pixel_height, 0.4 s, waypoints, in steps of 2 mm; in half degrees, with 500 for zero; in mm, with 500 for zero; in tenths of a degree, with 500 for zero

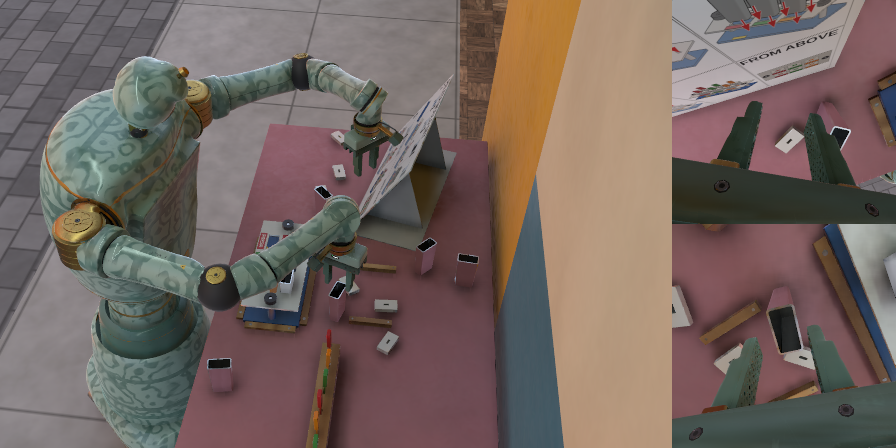R 22 1303 1118, -1 100 1, -90 -1 43, 41. L 89 1254 1456, 0 100 0, -78 0 -63, 38. Base. Camera 2244, 1 71 71, 100 -1 0

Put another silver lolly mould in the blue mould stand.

R337291451500499500500 L364166495 B500500500
